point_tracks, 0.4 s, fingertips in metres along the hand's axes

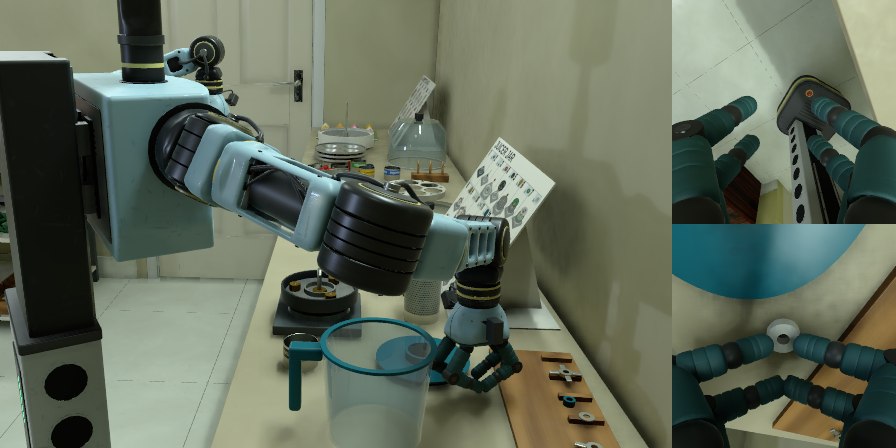R 196 237 931, 1 98 22, 94 -8 33, 12, tips 18 -14 108, 19 14 108, -19 6 108, -19 -6 108. L -277 -156 1463, -2 95 31, 85 18 -50, 42, tips 18 29 131, 19 -29 131, -19 -29 131, -19 29 131. Base. Camera 521, 2 -95 -31
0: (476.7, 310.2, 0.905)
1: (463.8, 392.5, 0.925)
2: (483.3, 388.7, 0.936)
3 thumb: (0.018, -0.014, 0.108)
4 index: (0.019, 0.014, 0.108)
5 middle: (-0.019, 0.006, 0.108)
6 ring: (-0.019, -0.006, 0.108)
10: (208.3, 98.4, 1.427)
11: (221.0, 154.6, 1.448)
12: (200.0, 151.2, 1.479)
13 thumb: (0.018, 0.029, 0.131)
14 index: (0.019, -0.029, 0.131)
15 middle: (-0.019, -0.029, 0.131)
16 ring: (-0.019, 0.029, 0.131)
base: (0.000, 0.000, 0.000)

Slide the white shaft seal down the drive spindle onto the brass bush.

0: (477.7, 304.4, 0.903)
1: (468.4, 386.3, 0.925)
2: (480.7, 384.0, 0.932)
3 thumb: (0.019, -0.010, 0.106)
4 index: (0.019, 0.009, 0.105)
5 middle: (-0.019, 0.000, 0.105)
6 ring: (-0.019, 0.000, 0.105)
10: (208.2, 98.4, 1.427)
11: (221.1, 154.6, 1.448)
12: (199.8, 151.2, 1.479)
15 middle: (-0.019, -0.030, 0.131)
